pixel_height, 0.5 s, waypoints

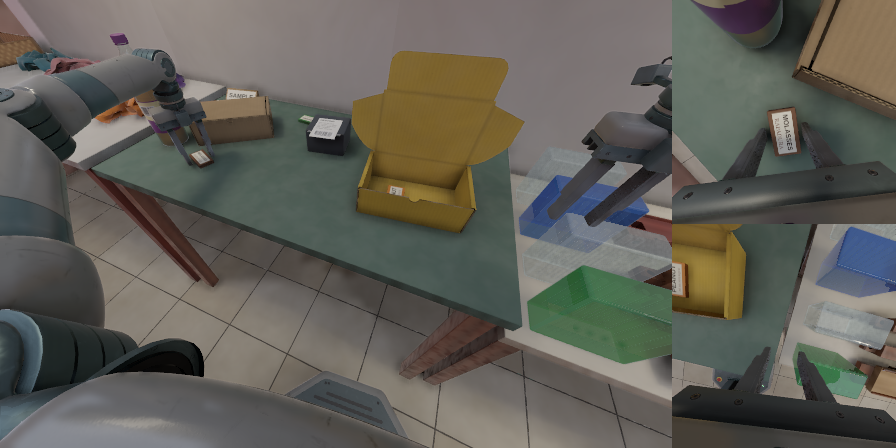R 426 309 287, 0 100 0, 96 0 -28, 49. L -453 449 681, 0 100 0, 74 0 67, 64. Base. Head 17 49. Camera 464, 0 76 65, 100 0 0

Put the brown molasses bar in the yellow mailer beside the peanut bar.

R574213155500500500500 L199156014500500500491 B501500500
